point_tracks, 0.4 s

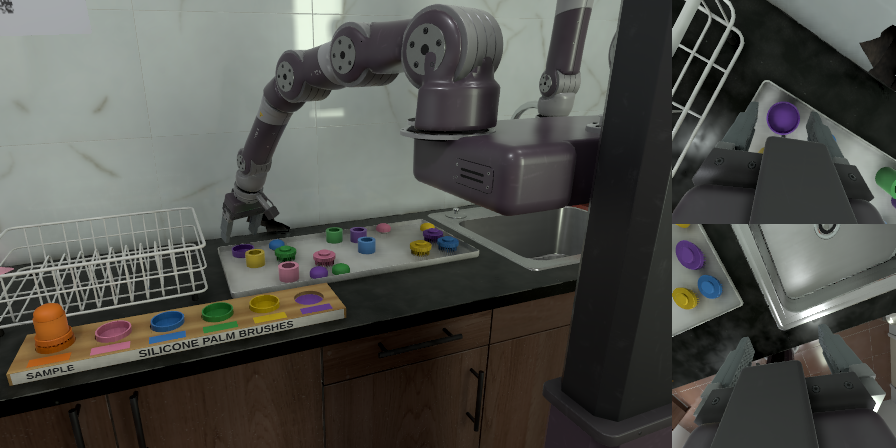R 476 -99 1065, 0 90 43, 99 -6 13, 94. L -250 21 1179, -28 74 61, 75 -23 62, 71. Base. Camera 451, -2 -95 -31
0: (548.8, 129.8, 1.013)
1: (515.6, 181.9, 1.058)
2: (561.2, 179.4, 1.072)
10: (245.9, 195.0, 1.106)
11: (253.6, 227.3, 1.207)
12: (222.7, 235.6, 1.151)
base: (0.000, 0.000, 0.000)

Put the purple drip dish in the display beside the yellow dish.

10: (246.3, 196.6, 1.108)
11: (253.9, 228.6, 1.209)
12: (223.0, 236.9, 1.153)
